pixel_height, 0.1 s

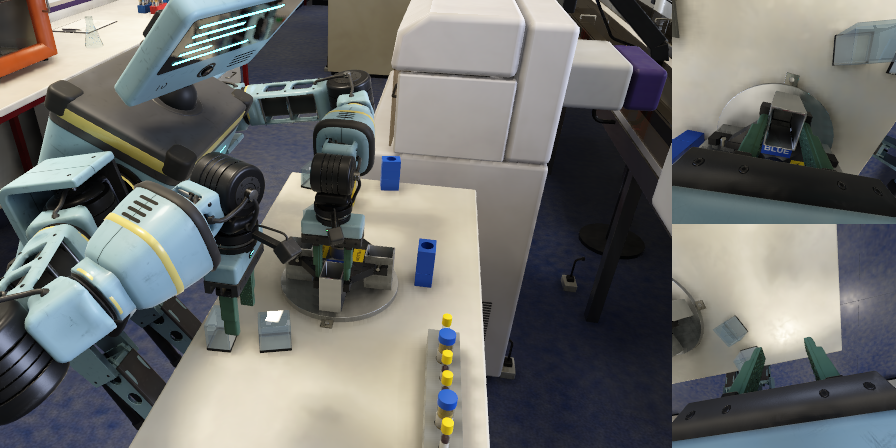R -133 530 627, 0 100 1, -19 1 -98, 55. L 2 636 875, 1 100 -1, -98 1 17, 43. Base. Camera 727, 1 52 86, 100 -1 0

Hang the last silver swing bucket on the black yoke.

R239311196 L332270090500500500490 B500500500
